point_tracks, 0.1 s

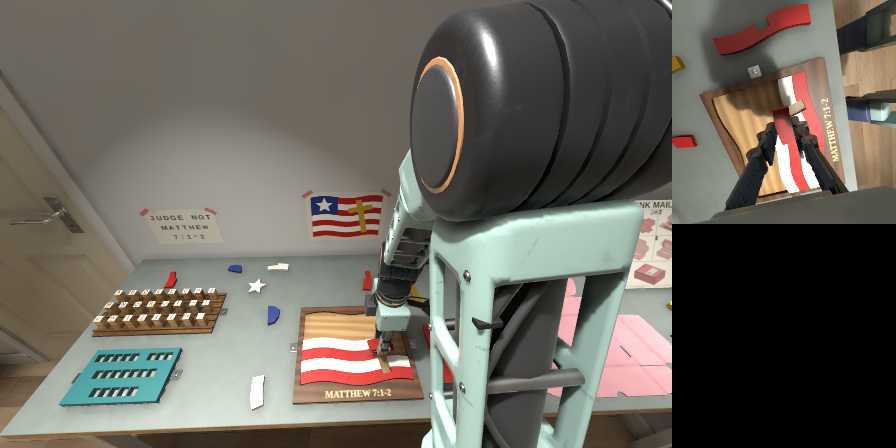R 114 291 619, 0 80 60, 2 60 -80, 27. Base. Camera 1491, 0 -80 -60
0: (386.6, 311.2, 0.547)
1: (379.0, 330.5, 0.638)
2: (382.2, 348.8, 0.600)
base: (0.000, 0.000, 0.000)

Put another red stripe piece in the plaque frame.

0: (398.0, 311.9, 0.563)
1: (390.1, 332.4, 0.650)
2: (392.6, 346.2, 0.621)
